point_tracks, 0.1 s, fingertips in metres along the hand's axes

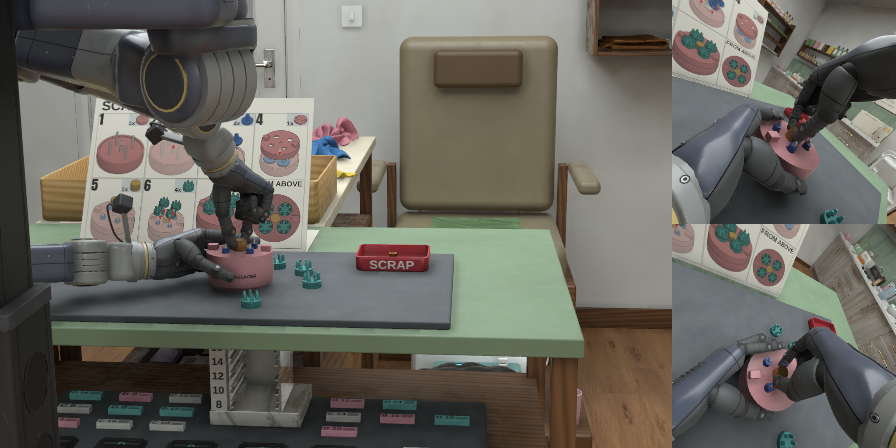R -152 23 1750, 0 98 21, 58 -17 80, 5, tips 15 33 124, 16 61 125, 7 45 63, -10 43 56, -22 42 51. L -151 57 1753, 95 28 -17, -27 40 -87, 96, tips 16 9 123, 23 -107 124, 4 -103 126, -12 -101 123, -28 -97 106. Base. Camera 485, -1 -98 -22
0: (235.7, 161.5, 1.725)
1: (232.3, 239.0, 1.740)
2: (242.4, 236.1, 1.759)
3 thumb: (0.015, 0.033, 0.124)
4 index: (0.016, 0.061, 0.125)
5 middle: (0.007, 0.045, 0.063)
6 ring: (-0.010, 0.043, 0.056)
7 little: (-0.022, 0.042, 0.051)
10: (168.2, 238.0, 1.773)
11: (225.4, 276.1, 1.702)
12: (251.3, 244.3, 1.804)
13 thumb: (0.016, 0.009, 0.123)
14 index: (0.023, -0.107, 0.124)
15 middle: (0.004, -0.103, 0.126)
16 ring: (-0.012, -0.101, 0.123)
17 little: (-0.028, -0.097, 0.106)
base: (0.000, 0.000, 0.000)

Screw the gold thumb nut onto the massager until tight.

0: (235.7, 161.2, 1.725)
1: (233.6, 238.5, 1.741)
2: (242.0, 236.3, 1.757)
3 thumb: (0.021, 0.070, 0.106)
4 index: (0.022, 0.025, 0.106)
5 middle: (0.007, 0.044, 0.064)
6 ring: (-0.010, 0.044, 0.056)
7 little: (-0.021, 0.041, 0.052)
10: (168.3, 240.3, 1.775)
11: (226.8, 276.5, 1.709)
12: (249.9, 249.1, 1.800)
13 thumb: (0.013, -0.002, 0.124)
14 index: (0.020, -0.100, 0.126)
15 middle: (0.004, -0.089, 0.127)
16 ring: (-0.011, -0.097, 0.124)
17 little: (-0.028, -0.099, 0.105)
